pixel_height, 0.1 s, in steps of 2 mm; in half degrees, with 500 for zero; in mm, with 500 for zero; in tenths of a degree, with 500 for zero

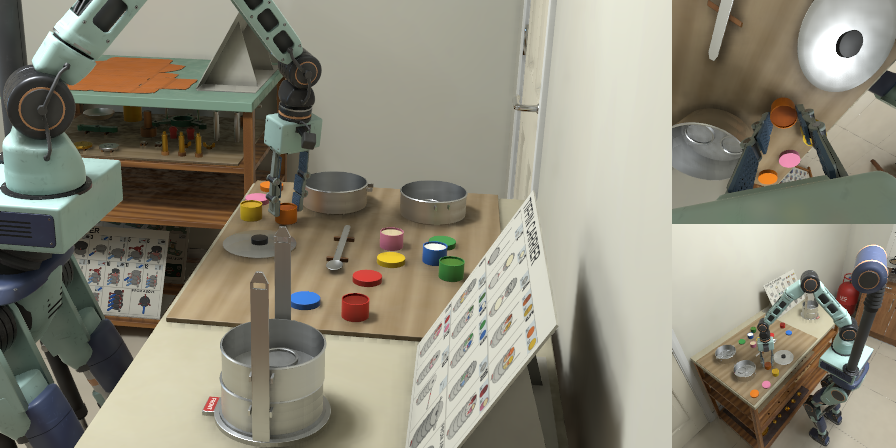R -87 649 1804, -9 99 11, -79 -1 -61, 43. Base. Camera 1552, 1 36 93, 100 -2 0

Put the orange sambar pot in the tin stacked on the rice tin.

R285188465500501500494 B500500500
